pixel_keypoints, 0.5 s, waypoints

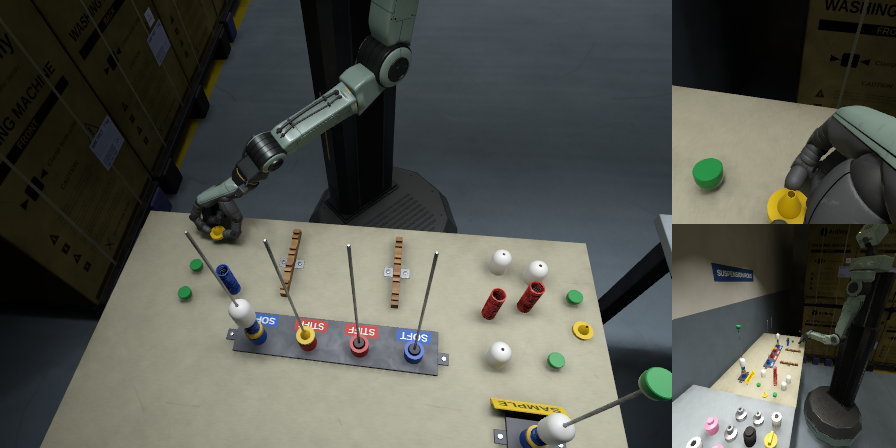R -295 29 1055, -7 88 46, -95 -20 22, 17, tips 22 30 129, 23 81 130, 8 52 82, -13 49 73. Base. Camera 888, -8 -56 -83

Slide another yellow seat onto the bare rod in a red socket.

R389436389398511396389510393t501516494i503484493m500501495r500502495 B500500500
